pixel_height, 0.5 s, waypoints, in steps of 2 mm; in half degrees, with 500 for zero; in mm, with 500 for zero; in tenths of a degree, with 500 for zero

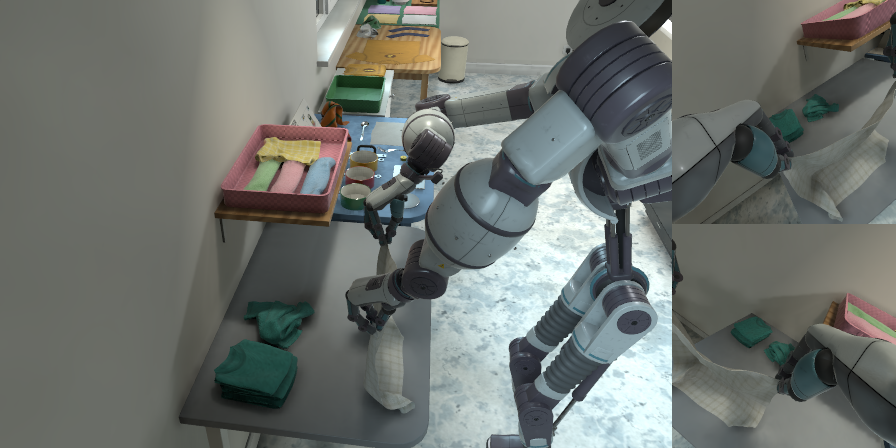R 115 854 1211, 2 98 -18, -100 1 -5, 0, tips 20 50 154, 29 63 155, 6 59 153. L 72 854 899, 8 98 16, 94 -2 -34, 0, tips 20 -49 153, 31 -61 155, 6 -60 154. Base. Camera 1892, -1 56 83, 100 1 0

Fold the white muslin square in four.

R372245504501499511501t506533485i499476490m501494496 L360330504502501511501t505467485i497522490m500509495 B500500500
